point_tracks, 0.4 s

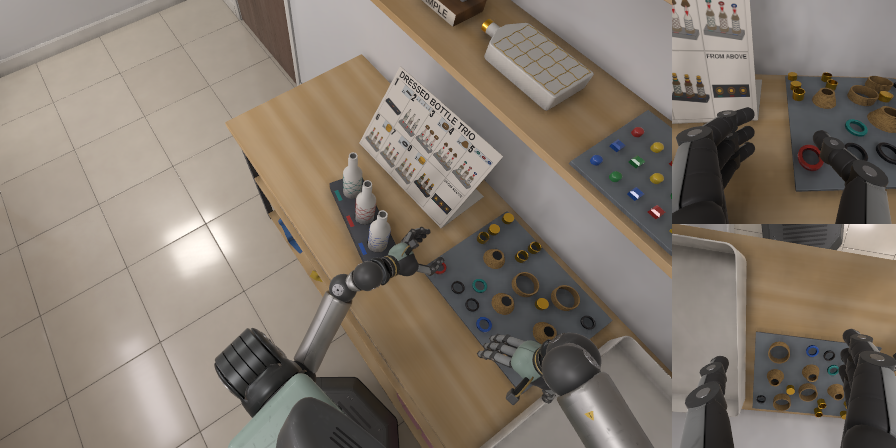R 390 316 854, 2 43 90, -71 -63 32, 126, tips 0 -75 145, 23 74 147, 0 74 147, -23 74 147. L 272 71 1143, 81 -27 52, 49 79 -36, 68, tips 0 43 145, 23 -42 146, 0 -42 147, -23 -42 146. Base. Camera 1155, -3 -43 -90
0: (541.0, 363.9, 0.746)
1: (546.1, 396.1, 0.831)
2: (487.9, 345.5, 0.877)
3: (0.000, -0.075, 0.145)
4: (0.023, 0.074, 0.147)
5: (0.000, 0.074, 0.147)
6: (-0.023, 0.074, 0.147)
10: (398.9, 260.9, 1.081)
11: (438.2, 260.0, 1.128)
12: (420.6, 235.3, 1.159)
13: (0.000, 0.043, 0.145)
14: (0.023, -0.042, 0.146)
15: (0.000, -0.042, 0.147)
16: (-0.023, -0.042, 0.146)
base: (0.000, 0.000, 0.000)

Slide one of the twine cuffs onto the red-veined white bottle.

0: (540.7, 364.3, 0.746)
1: (545.9, 396.6, 0.830)
2: (487.7, 346.0, 0.877)
10: (398.9, 261.0, 1.082)
11: (438.4, 260.6, 1.128)
12: (420.2, 235.0, 1.160)
13: (0.000, 0.046, 0.146)
14: (0.023, -0.044, 0.147)
15: (0.000, -0.044, 0.147)
16: (-0.023, -0.046, 0.147)
